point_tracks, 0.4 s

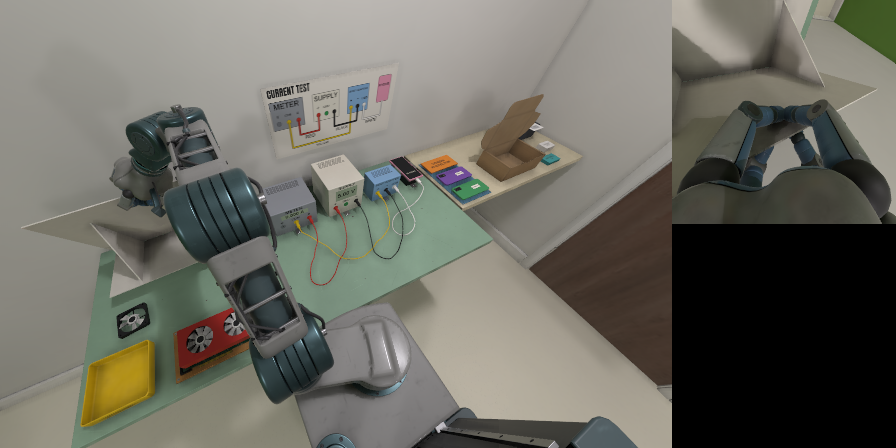R -502 -65 600, -68 37 63, -71 -55 -45, 2, tips 0 -9 157, 10 0 156, 0 12 157, -12 0 157. Base. Head -28 51. Camera 736, 0 -62 -78
0: (144.9, 173.6, 0.524)
1: (141.3, 199.8, 0.604)
2: (131.9, 194.7, 0.595)
3: (0.000, -0.009, 0.157)
4: (0.010, 0.000, 0.156)
5: (0.000, 0.012, 0.157)
6: (-0.012, 0.000, 0.157)
base: (0.000, 0.000, 0.000)
head: (-0.482, 0.897)

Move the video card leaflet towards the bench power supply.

0: (134.3, 161.6, 0.480)
1: (131.0, 191.5, 0.559)
2: (121.6, 186.3, 0.550)
3: (0.000, 0.017, 0.140)
4: (-0.025, -0.001, 0.128)
5: (0.000, -0.024, 0.129)
6: (0.025, -0.001, 0.128)
head: (-0.480, 0.897)
